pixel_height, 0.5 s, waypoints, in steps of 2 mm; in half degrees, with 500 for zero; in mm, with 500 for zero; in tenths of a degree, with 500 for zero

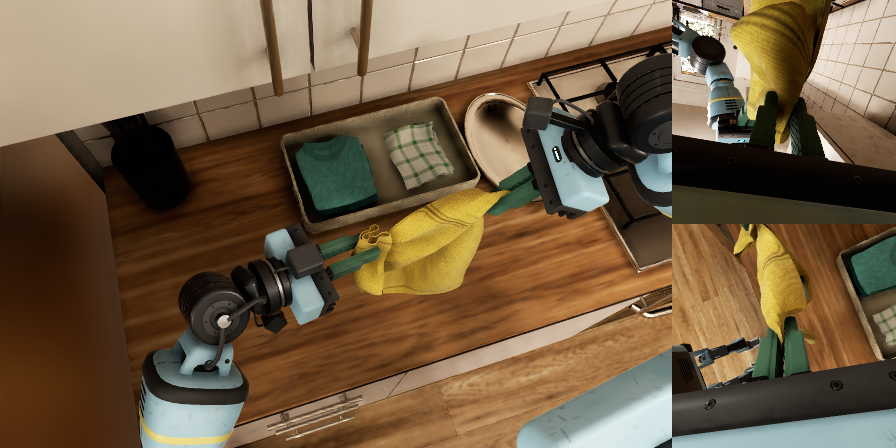R 203 575 297, -52 85 -6, -11 0 99, 4. L 42 633 260, 87 21 45, -46 1 89, 14. Base. Camera 1944, 0 91 42, 100 -1 0

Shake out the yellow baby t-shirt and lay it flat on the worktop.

R498199687500500500498 L357251652500500500536 B501500500
